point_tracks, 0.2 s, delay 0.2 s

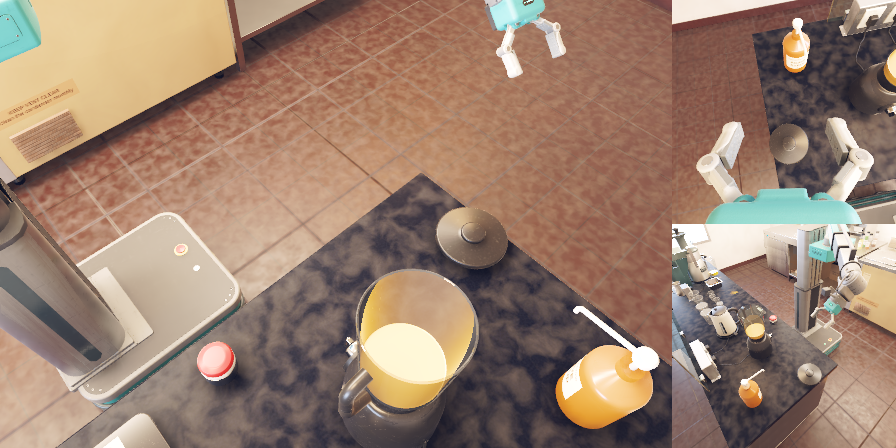R 280 -218 692, 41 90 15, -85 44 -30, 70. Camera 890, 0 -56 -83
0: (506.6, -19.6, 0.674)
1: (560.7, 54.2, 0.705)
2: (513.6, 76.3, 0.678)

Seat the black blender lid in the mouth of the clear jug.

0: (499.6, 4.3, 0.702)
1: (551.9, 74.2, 0.734)
2: (506.3, 96.1, 0.707)
